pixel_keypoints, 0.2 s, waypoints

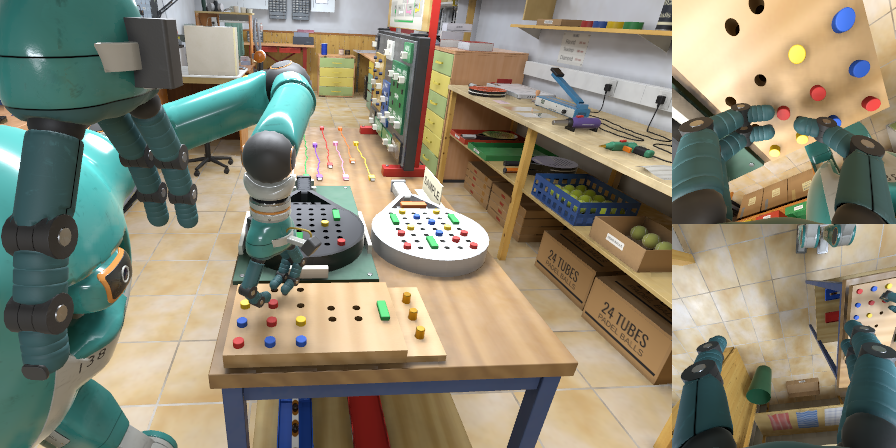R -128 20 255, -4 90 44, 4 -44 90, 126, tips 0 -75 146, 12 74 147, -12 74 147. L -102 118 683, -4 89 45, -53 36 -77, 18, tips 0 18 129, 12 -17 131, -12 -17 130. Base. Camera 445, 4 -90 -44

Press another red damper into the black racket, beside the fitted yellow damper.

R245229502 L435512503430617505443602499t500500500i500501500m500500500 B500500500
